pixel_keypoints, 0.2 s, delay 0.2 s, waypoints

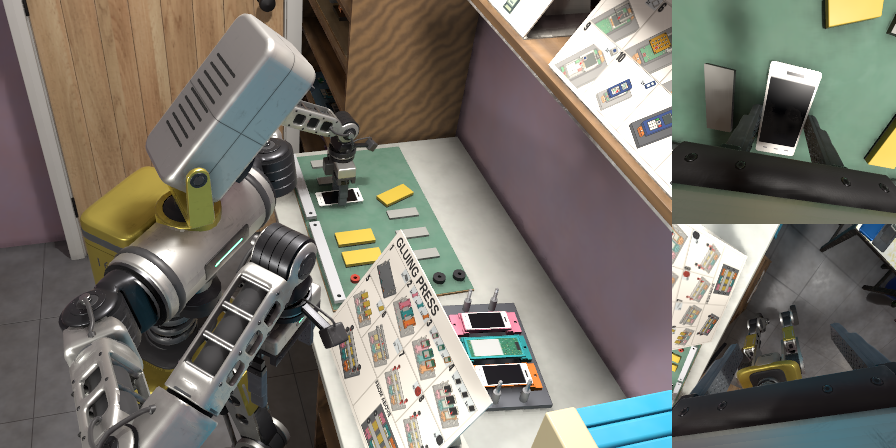R -71 192 977, -5 75 66, -48 56 -68, 110. L 9 -80 1882, -5 75 66, 25 65 -72, 53. Base. Camera 1211, 5 -75 -66

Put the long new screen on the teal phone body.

R448620500 L510375474511444476504421474 B500500500
